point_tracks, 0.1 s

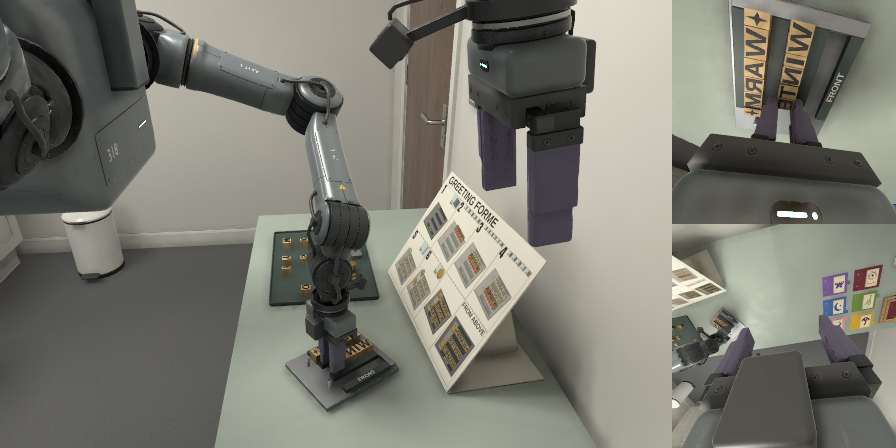R 147 -21 399, 17 88 44, 5 44 -90, 94. L -7 259 955, 3 89 45, 59 35 -73, 21. Base. Camera 697, -2 -89 -45
0: (519.0, 39.0, 0.346)
1: (496.1, 171.7, 0.450)
2: (551.7, 229.1, 0.348)
10: (329.5, 307.6, 0.901)
11: (337.8, 365.1, 0.940)
12: (325.2, 353.3, 0.970)
base: (0.000, 0.000, 0.000)

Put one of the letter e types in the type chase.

0: (519.0, 38.5, 0.346)
1: (496.2, 171.4, 0.450)
2: (551.7, 228.6, 0.347)
10: (329.4, 307.6, 0.901)
11: (340.2, 367.4, 0.935)
12: (323.0, 351.2, 0.976)
